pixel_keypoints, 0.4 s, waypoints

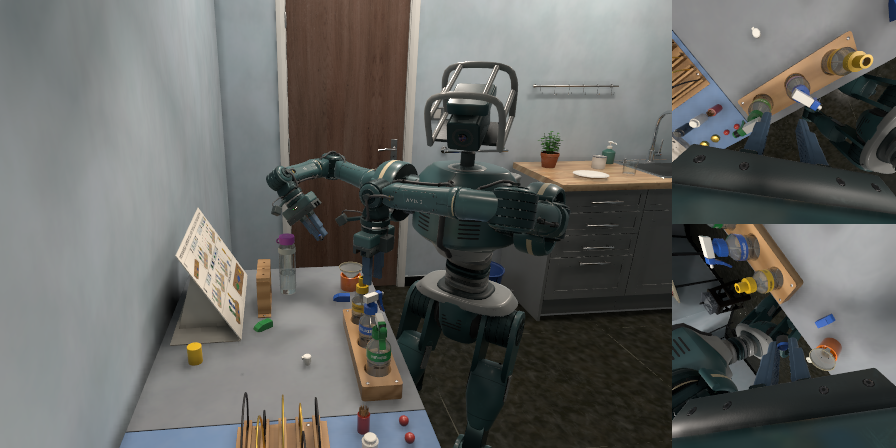R -47 31 1458, 60 80 4, -69 49 53, 14. L 89 127 1170, -1 94 34, 61 -26 75, 36. Base. Camera 753, 1 -94 -33

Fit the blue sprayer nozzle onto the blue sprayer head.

R455485432486528444481535431 L535500513545567501523571524 B500500500
